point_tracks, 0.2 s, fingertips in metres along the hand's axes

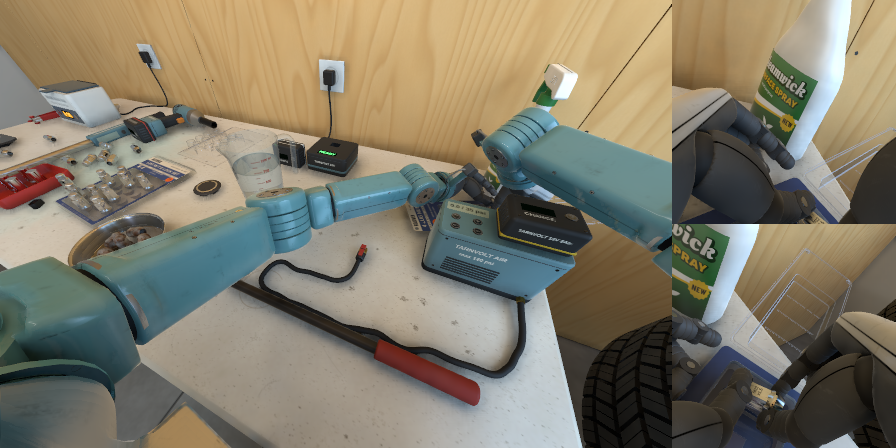R 371 -22 496, 0 57 82, 100 0 0, 6, tips 15 32 124, 15 61 125, 6 43 68. L 372 -64 532, 86 49 10, -33 70 -63, 13, tips 16 -27 124, 16 -67 125, 7 -44 75. Base. Head 30 45. Camera 362, 0 -71 -71
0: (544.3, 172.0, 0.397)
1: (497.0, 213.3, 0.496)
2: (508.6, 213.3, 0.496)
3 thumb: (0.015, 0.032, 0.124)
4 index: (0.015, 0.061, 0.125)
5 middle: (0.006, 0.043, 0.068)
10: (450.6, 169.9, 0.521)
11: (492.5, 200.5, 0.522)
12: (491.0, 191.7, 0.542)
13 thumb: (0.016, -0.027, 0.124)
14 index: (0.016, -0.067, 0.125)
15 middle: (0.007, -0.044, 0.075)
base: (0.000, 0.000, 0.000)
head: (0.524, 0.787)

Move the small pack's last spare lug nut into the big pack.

0: (549.4, 164.6, 0.387)
1: (501.4, 208.2, 0.485)
2: (510.7, 208.2, 0.485)
3 thumb: (0.017, 0.049, 0.119)
4 index: (0.018, 0.044, 0.119)
5 middle: (0.006, 0.043, 0.065)
10: (448.7, 163.7, 0.510)
11: (491.0, 196.0, 0.510)
12: (489.3, 186.5, 0.534)
13 thumb: (0.010, -0.023, 0.125)
14 index: (0.015, -0.067, 0.125)
head: (0.522, 0.787)
